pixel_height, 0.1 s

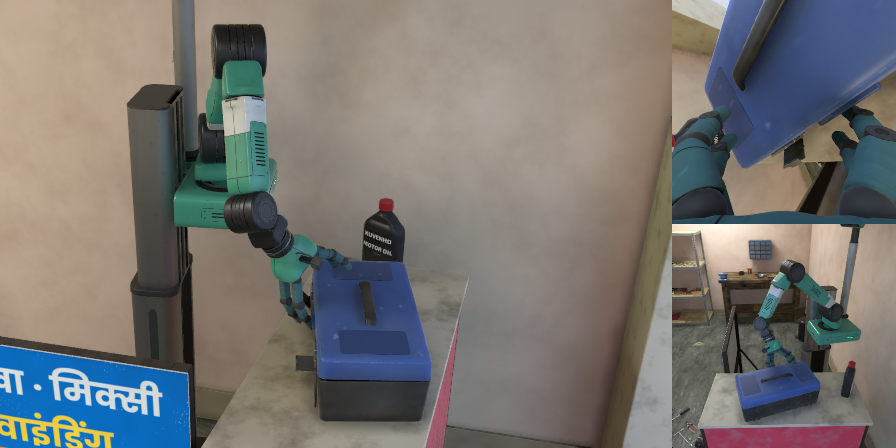R 8 818 1455, 53 79 30, -49 58 -65, 123, tips 18 -68 147, 18 71 145, -18 67 146, -18 -67 146. Camera 948, 2 42 91, 100 -4 0

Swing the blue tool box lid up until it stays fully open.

R323279155496501502496t500499500i500496502m500500500r500500500
